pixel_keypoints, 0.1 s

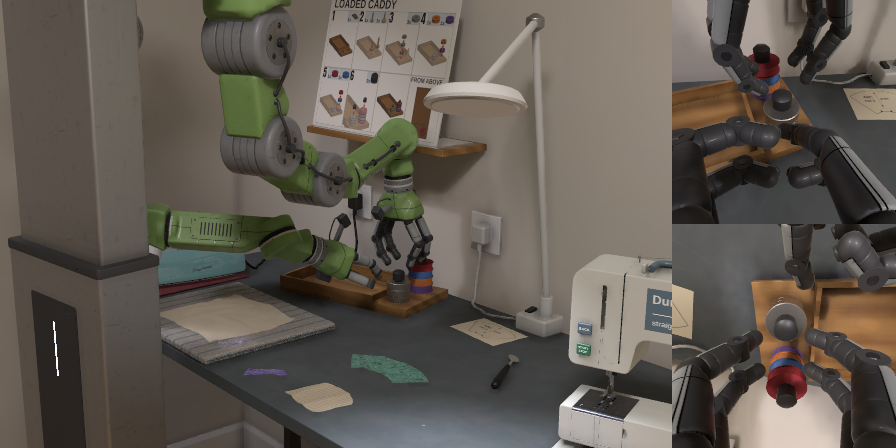R 140 71 2023, 8 95 31, -80 -12 58, 38, tips 18 -27 147, 18 27 147, -18 27 147, -18 -27 147. L 82 104 1987, 77 31 55, 51 21 -84, 0, tips 0 0 147, 18 -11 108, -18 -11 108, -18 11 108. Base. Camera 665, 0 -97 -24

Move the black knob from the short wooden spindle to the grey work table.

R562470501578555500553548502t500500500i500500499m500500499r500500499 L494548501i500500500m500500500r500500500 B500500500
